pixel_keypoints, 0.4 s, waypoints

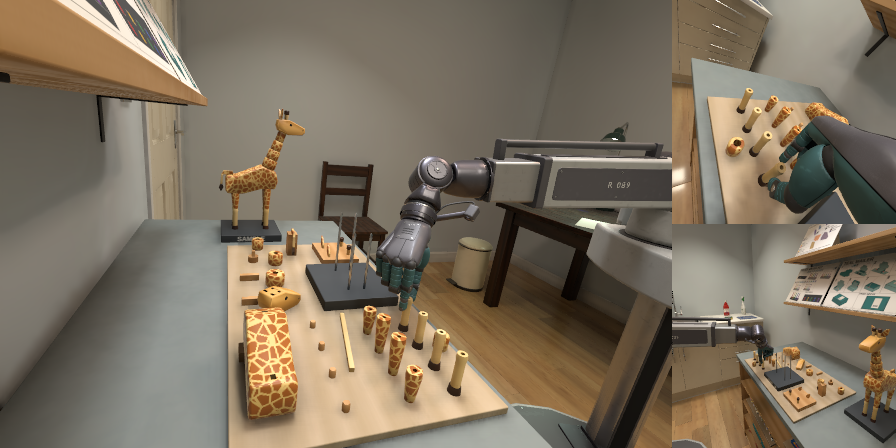R 125 131 595, -3 97 24, -55 19 -82, 9, tips 15 28 122, 15 67 123, 7 36 87, -9 31 78, -19 32 70. Camera 354, 10 -95 -28

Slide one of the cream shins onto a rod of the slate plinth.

R575511499572608493568614505t500506500i501494499m500500500r500500500l500500500
